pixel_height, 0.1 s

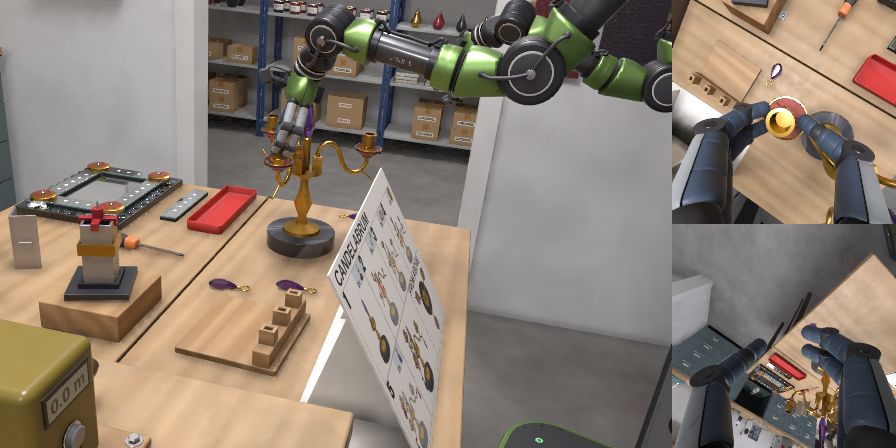R 288 287 1531, -36 91 19, 43 35 -83, 38, tips 0 -28 146, 12 27 146, -12 27 146. L -77 347 1153, -28 93 -24, -24 18 95, 30, tips 0 24 145, 12 -23 147, -12 -23 147. Base. Camera 602, 3 39 92, 100 -9 0

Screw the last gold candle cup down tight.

R444090315500500500499t500501500i500500500m500500500 L278146255499436499499t500500500i500499500m500500500 B500500500
